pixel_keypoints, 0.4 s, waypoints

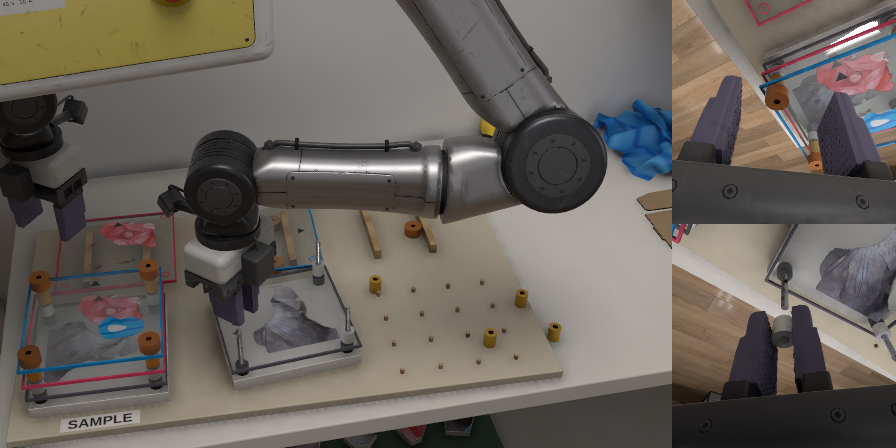R -113 90 1038, 1 80 60, 54 -50 67, 15. L -347 -7 1118, 1 80 60, 90 25 -35, 56. Base. Camera 1628, 0 -80 -60

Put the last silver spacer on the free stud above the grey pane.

R394511512397644516407629506 L195363500 B500500500
